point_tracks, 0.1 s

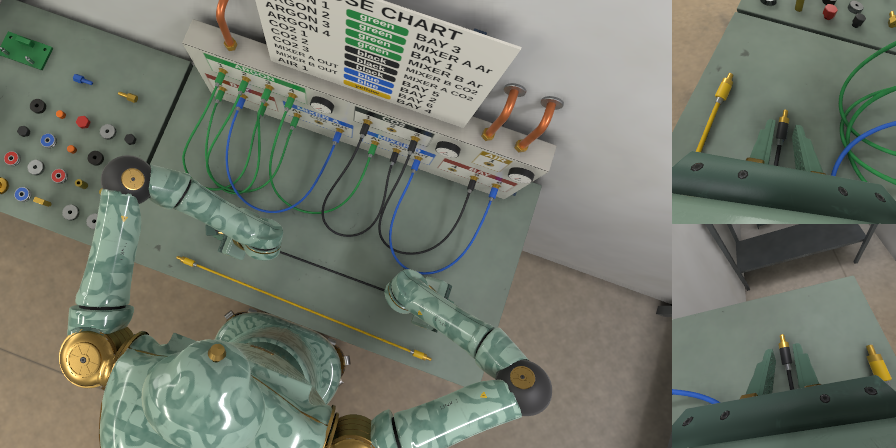R 271 213 1200, 60 35 72, -35 92 -16, 26. L -280 13 1231, -61 -9 79, 34 -93 16, 26. Base. Camera 2072, 0 -16 -99
0: (425.6, 300.7, 1.113)
1: (452.1, 303.7, 1.204)
2: (446.1, 321.9, 1.197)
10: (243.1, 233.5, 1.136)
11: (223.7, 219.6, 1.235)
12: (216.6, 236.9, 1.227)
base: (0.000, 0.000, 0.000)

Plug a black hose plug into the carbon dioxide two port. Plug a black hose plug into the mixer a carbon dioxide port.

0: (424.8, 301.3, 1.128)
1: (450.9, 304.1, 1.219)
2: (445.0, 322.1, 1.212)
10: (243.6, 234.2, 1.151)
11: (224.5, 220.3, 1.250)
12: (217.4, 237.4, 1.242)
